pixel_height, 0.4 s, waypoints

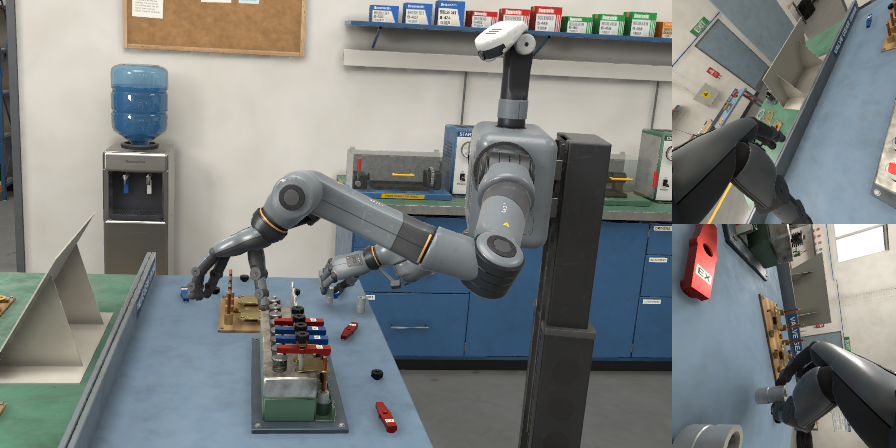R 17 661 2043, -43 74 51, -87 -20 -45, 7, tips 16 29 123, 25 61 124, 6 44 69, -13 41 61. L -155 450 1316, -7 99 -15, 92 1 -38, 96, tips 17 13 122, 29 -106 123, 6 -107 125, -18 -107 121. Base. Camera 719, 1 23 97, 100 -5 0

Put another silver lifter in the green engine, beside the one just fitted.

R328282090500482500493t502509498i499491497m500500497r500500497 L232296269 B500500500
